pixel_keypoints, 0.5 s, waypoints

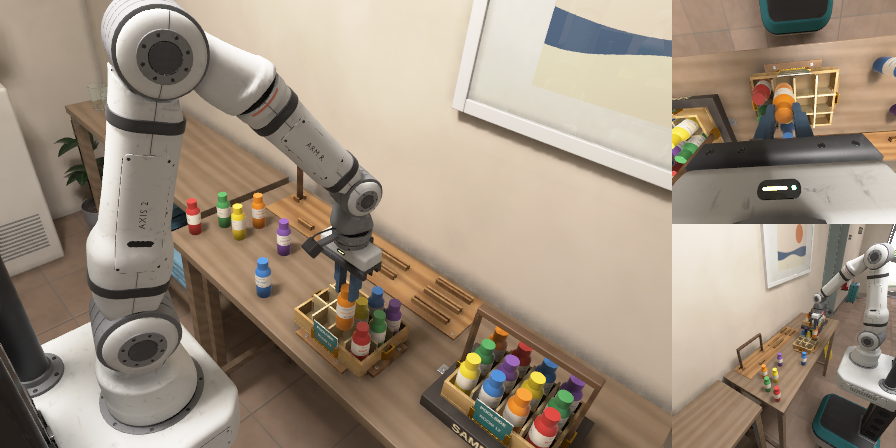R 21 126 911, -5 81 58, -70 -45 56, 24. Base. Camera 793, 6 -81 -58

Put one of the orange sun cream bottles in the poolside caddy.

R512562542515638541502622536
